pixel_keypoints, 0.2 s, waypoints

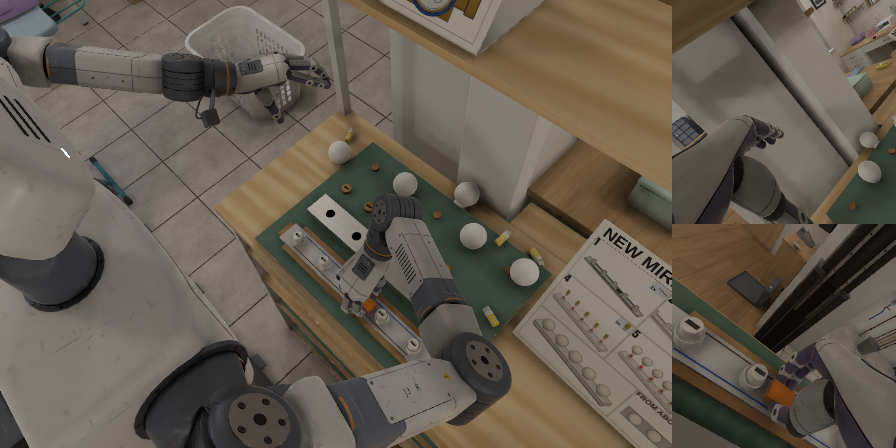R 63 157 1050, 10 51 85, -72 63 -29, 18, tips 15 31 124, 22 65 125, 4 64 124, -10 42 56, -22 42 52. L -66 -236 995, 58 30 76, -77 51 39, 96, tips 15 12 123, 21 -106 124, 4 -106 125, -13 -107 122, -28 -104 102. Base. Camera 1022, -12 -51 -85

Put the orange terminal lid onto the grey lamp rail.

R526579505533610502525622506t507549469i498474489m500474485r500500499l500500499 L421266500 B500500500
